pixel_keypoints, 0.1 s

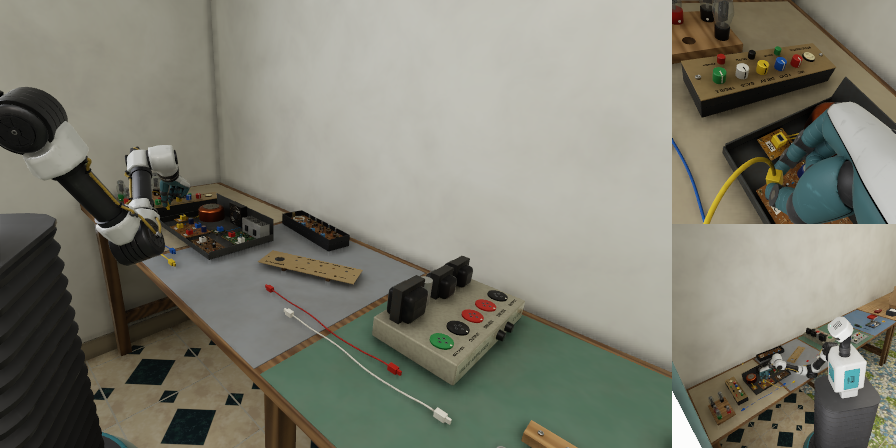R -578 -74 1269, -37 84 40, 17 -36 92, 0, tips 15 36 124, 16 57 126, 7 45 63, -10 43 56, -22 42 51. Base. Camera 522, 5 -93 -35

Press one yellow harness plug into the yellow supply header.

R344422489335466501338464493t501514495i502486495m500500500r500500500l501499500 B500500500
